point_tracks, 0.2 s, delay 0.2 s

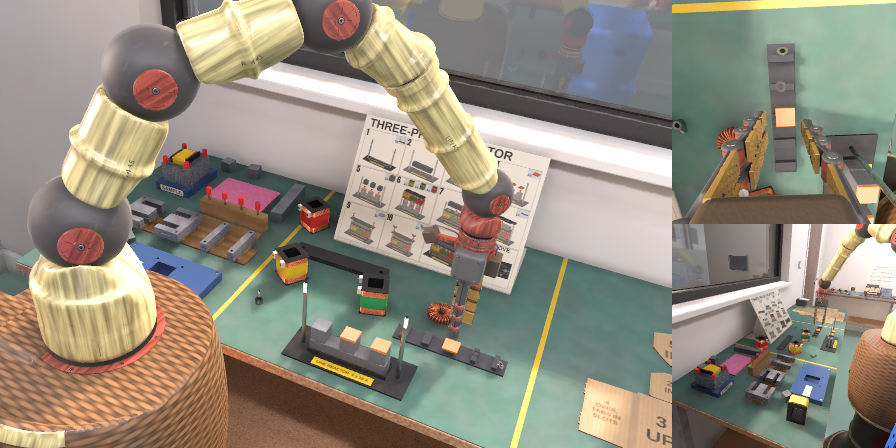R 227 179 1188, -6 83 56, -42 48 -77, 42. Base. Camera 878, 6 -83 -56
0: (469.2, 268.3, 1.122)
1: (462.1, 309.5, 1.212)
2: (452.9, 329.7, 1.164)
base: (0.000, 0.000, 0.000)

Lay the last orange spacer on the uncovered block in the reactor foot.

0: (465.9, 276.2, 1.130)
1: (459.7, 316.4, 1.221)
2: (450.5, 336.9, 1.173)
